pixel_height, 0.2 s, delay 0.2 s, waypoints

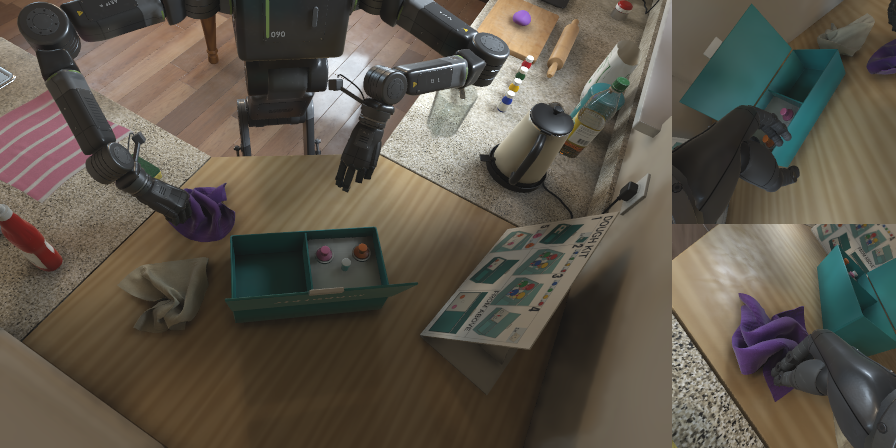R -279 973 599, 0 100 0, 99 0 -11, 0, tips 15 44 125, 24 50 126, 6 49 126, -10 40 66, -21 39 59. L 128 804 631, 0 100 -1, 35 1 94, 37, tips 14 -21 125, 24 -72 125, 6 -72 125, -10 -40 66, -22 -39 59. Base. Camera 988, 10 85 52, 99 -12 0

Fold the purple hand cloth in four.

R177214014499500499500t502526489i497490495m499488493r500500497l501500497 L347175184500501500501t500501500i500499500m500499500r500499499l501500499 B501500500
